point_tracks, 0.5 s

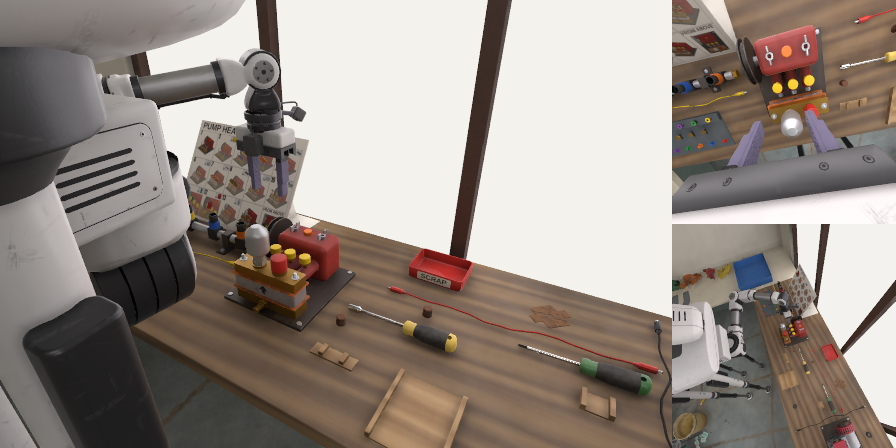R -135 -77 814, 0 88 47, 85 24 -46, 58. Base. Camera 567, 0 -88 -47
0: (263.3, 126.6, 0.758)
1: (253.9, 181.6, 0.832)
2: (283.6, 189.3, 0.796)
base: (0.000, 0.000, 0.000)

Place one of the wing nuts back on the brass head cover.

0: (289.2, 152.6, 0.861)
1: (278.7, 199.3, 0.936)
2: (306.0, 206.9, 0.900)
